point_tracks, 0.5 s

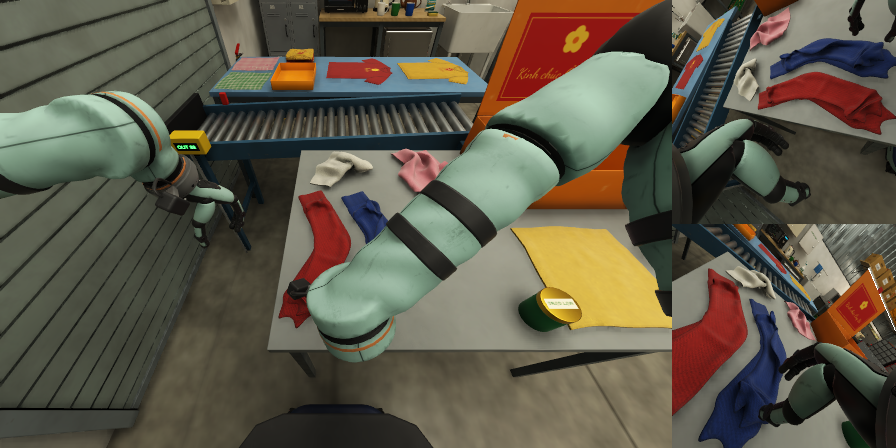R 59 106 416, 5 57 82, 48 -73 48, 47, tips 13 10 105, 18 69 105, 4 69 106. L -205 17 403, -17 83 54, -47 41 -78, 50, tips 13 -8 104, 17 -70 105, 3 -71 105. Base. Head 0 36. Camera 472, 0 -64 -77
0: (373.3, 249.7, 0.317)
1: (359.4, 296.4, 0.400)
2: (374.4, 265.5, 0.432)
3: (0.013, 0.010, 0.105)
4: (0.018, 0.069, 0.105)
5: (0.004, 0.069, 0.106)
10: (212.5, 168.4, 0.339)
11: (202.3, 241.7, 0.376)
12: (236.5, 224.3, 0.431)
13: (0.013, -0.008, 0.104)
14: (0.017, -0.070, 0.105)
15: (0.003, -0.071, 0.105)
base: (0.000, 0.000, 0.000)
head: (0.001, 0.621)

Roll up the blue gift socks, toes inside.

0: (362.8, 278.5, 0.338)
1: (353.4, 314.0, 0.426)
2: (368.3, 282.9, 0.454)
3: (0.013, 0.009, 0.105)
4: (0.018, 0.069, 0.106)
5: (0.004, 0.069, 0.105)
10: (212.7, 168.4, 0.339)
11: (202.5, 241.7, 0.376)
12: (236.5, 224.4, 0.431)
